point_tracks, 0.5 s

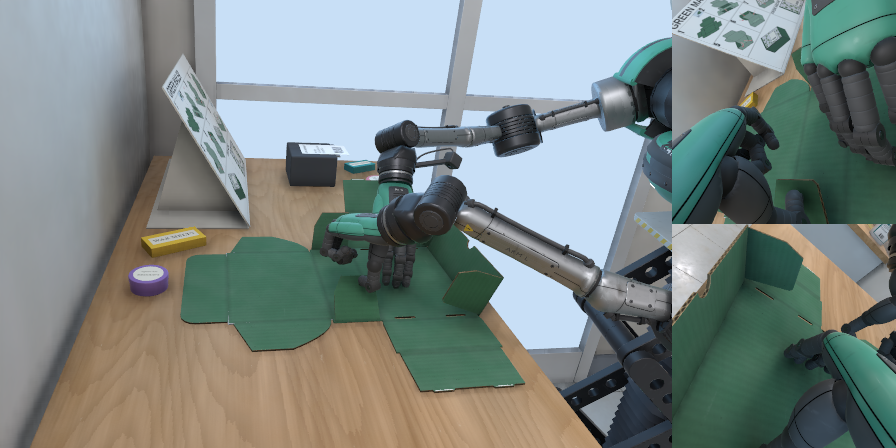R 108 69 946, -9 92 38, 2 38 -92, 96, tips 16 -11 122, 21 105 125, 4 107 125, -12 107 121, -28 104 103. L 14 77 841, -32 83 46, 61 55 -56, 31, tips 19 -15 107, 16 -78 108, 6 -44 74, -10 -40 66, -21 -39 60. Base. Camera 454, 8 -91 -41
0: (407.0, 197.9, 0.900)
1: (393.1, 248.7, 1.000)
2: (401.8, 279.0, 0.893)
3: (0.016, -0.011, 0.122)
4: (0.021, 0.105, 0.125)
5: (0.004, 0.107, 0.125)
6: (-0.012, 0.107, 0.121)
7: (-0.028, 0.104, 0.103)
10: (372.0, 207.9, 0.786)
11: (354.8, 283.4, 0.827)
12: (334.3, 263.5, 0.856)
13: (0.019, -0.015, 0.107)
14: (0.016, -0.078, 0.108)
15: (0.006, -0.044, 0.074)
16: (-0.010, -0.040, 0.066)
17: (-0.021, -0.039, 0.060)
base: (0.000, 0.000, 0.000)

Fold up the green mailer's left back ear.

0: (405.7, 211.2, 0.904)
1: (392.8, 258.3, 1.007)
2: (401.8, 291.9, 0.902)
3: (0.014, -0.006, 0.123)
4: (0.022, 0.106, 0.124)
5: (0.005, 0.112, 0.126)
7: (-0.028, 0.105, 0.102)
10: (363.9, 223.2, 0.816)
11: (348.6, 295.8, 0.857)
12: (328.7, 276.3, 0.886)
13: (0.016, -0.014, 0.106)
14: (0.016, -0.078, 0.107)
17: (-0.020, -0.039, 0.059)
